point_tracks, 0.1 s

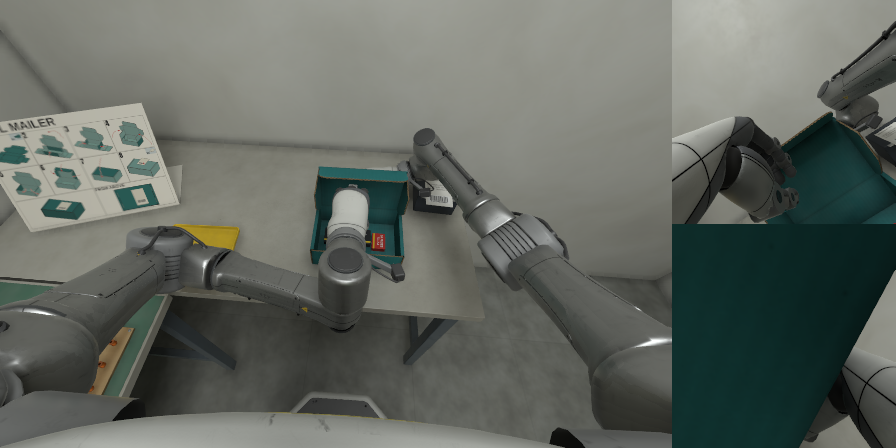R 65 -56 844, -43 65 62, -90 -37 -24, 0, tips 17 42 134, 25 52 135, 6 54 135, -11 55 132. L 42 -27 627, 4 1 100, -6 100 0, 12, tips 16 -36 134, 26 -64 135, 7 -65 135, -11 -43 71. Base. Head 3 53. Camera 709, 0 -59 -80
0: (378.9, 172.4, 0.769)
1: (360.2, 205.0, 0.846)
2: (354.1, 202.4, 0.841)
3: (0.017, 0.042, 0.134)
4: (0.025, 0.052, 0.135)
5: (0.006, 0.054, 0.135)
6: (-0.011, 0.055, 0.132)
10: (356.3, 206.9, 0.508)
11: (354.1, 217.8, 0.627)
12: (354.9, 203.0, 0.628)
13: (0.016, -0.036, 0.134)
14: (0.026, -0.064, 0.135)
15: (0.007, -0.065, 0.135)
16: (-0.011, -0.043, 0.071)
base: (0.000, 0.000, 0.000)
head: (0.058, 0.931)

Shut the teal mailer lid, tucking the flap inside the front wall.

0: (379.0, 172.4, 0.769)
1: (360.3, 205.1, 0.846)
2: (354.2, 202.4, 0.841)
3: (0.018, 0.045, 0.133)
4: (0.026, 0.054, 0.135)
10: (356.7, 205.3, 0.506)
11: (354.4, 217.6, 0.626)
12: (355.2, 202.1, 0.627)
13: (0.016, -0.034, 0.134)
14: (0.026, -0.067, 0.135)
15: (0.007, -0.066, 0.135)
head: (0.060, 0.931)
